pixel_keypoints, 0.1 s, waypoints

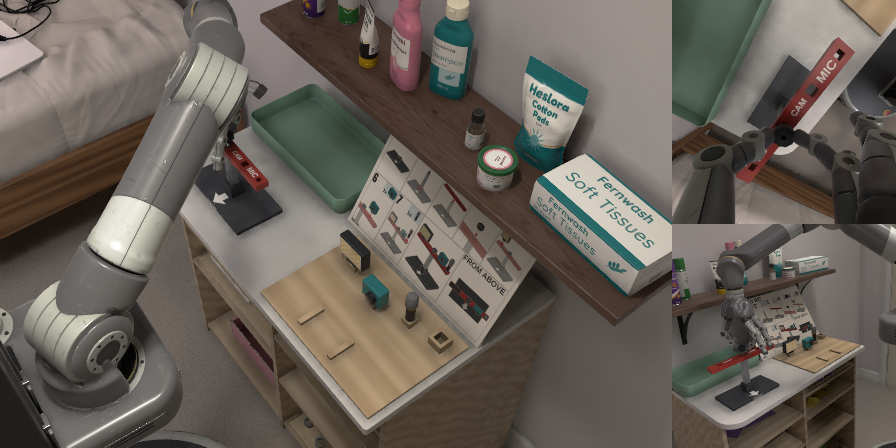R -233 -195 1713, 0 65 76, -39 70 -60, 21, tips 0 -24 175, 30 94 177, 0 21 177, -30 95 177. Camera 1371, 0 -65 -76

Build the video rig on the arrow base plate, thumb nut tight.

R385303505394363503387374508t500528487i500500500m500458477r500500500
